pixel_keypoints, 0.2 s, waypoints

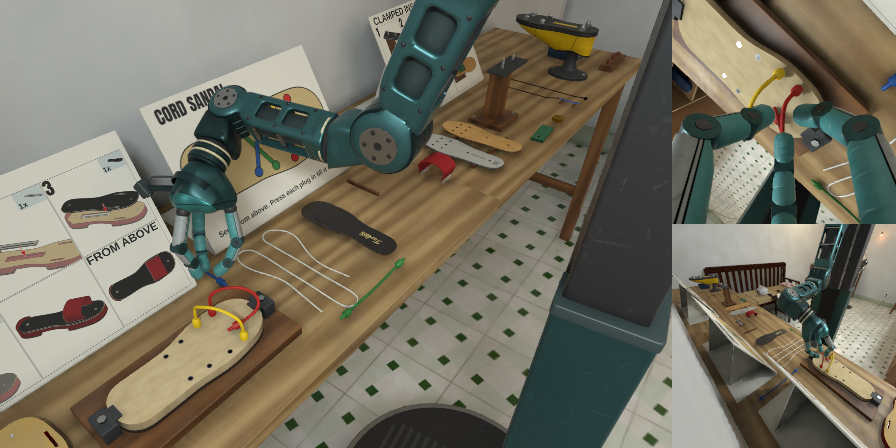R -199 65 798, -1 97 24, 55 -19 82, 19, tips 0 -18 152, 16 9 153, -15 9 152. Base. Camera 669, -1 -79 -62

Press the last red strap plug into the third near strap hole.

R380447488368567485385557496t500500500i500500500m500500500 B500500500
